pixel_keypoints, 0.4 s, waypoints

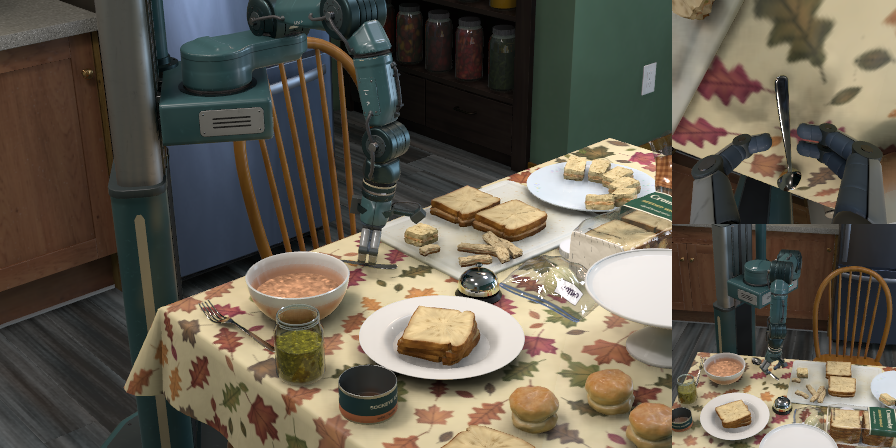R 58 62 2029, -12 90 43, -12 41 -90, 22, tips 0 -18 108, 10 18 109, -10 18 109. Camera 918, -3 -91 -41

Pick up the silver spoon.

R536472506529552507526569504t500500500i500500500m500500500
